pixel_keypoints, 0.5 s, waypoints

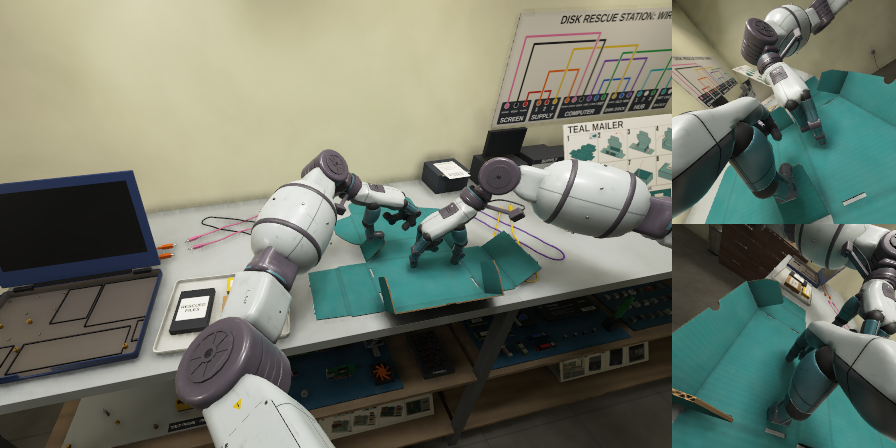R 248 93 828, 1 81 59, -99 7 -8, 57, tips 21 4 153, 20 109 154, 8 54 91. L 150 24 850, 28 74 60, -94 34 2, 28, tips 24 -24 134, 25 -90 135, 8 -54 93. Base. Camera 586, -2 -81 -58

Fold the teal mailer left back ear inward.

R601511526608563522582568525t500502501i501502500m500500500 L523459493521520491535513494t500499500i500500500m500500500
